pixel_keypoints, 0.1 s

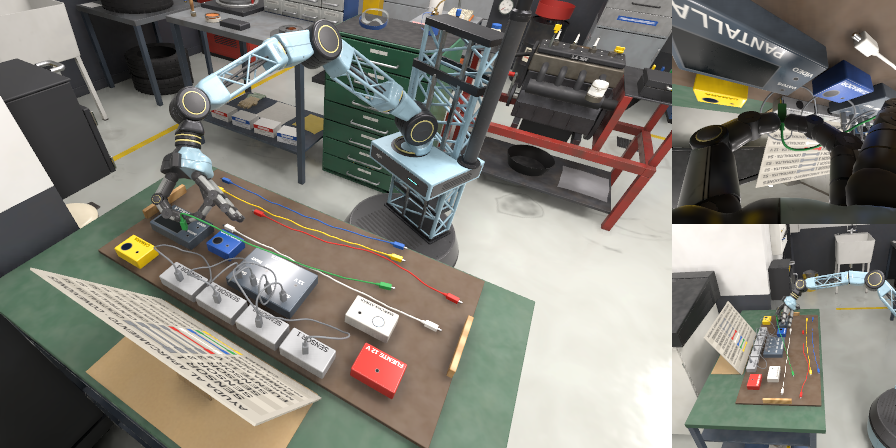R -366 -8 884, -3 100 -3, 100 3 -1, 4, tips 0 -17 158, 30 125 157, 0 11 161, -30 127 155. Base. Camera 704, 5 -73 -68

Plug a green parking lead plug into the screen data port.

R351425507346498507353499507t500509495i500502499m500486492r500500500 B500500500
